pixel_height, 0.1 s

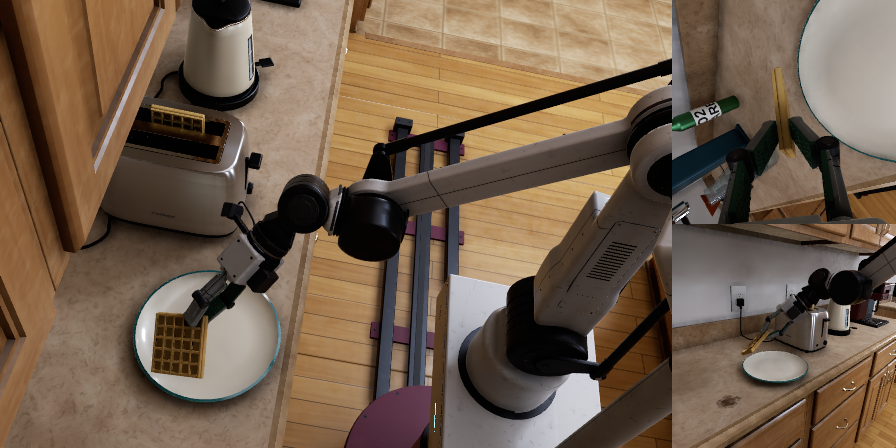R -57 979 515, -57 70 -43, 56 71 43, 14. Camera 1130, 13 80 59, 99 -16 0

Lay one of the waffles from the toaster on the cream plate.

R196318146500500500499
